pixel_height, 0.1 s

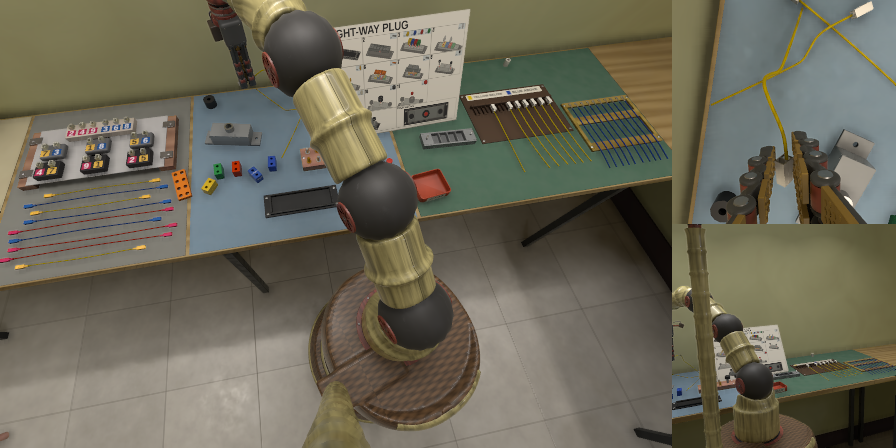R -259 600 743, 0 100 1, 42 1 -91, 15. Base. Camera 736, 0 91 42, 100 0 0

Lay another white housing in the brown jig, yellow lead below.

R241061191499505500496 B500500500
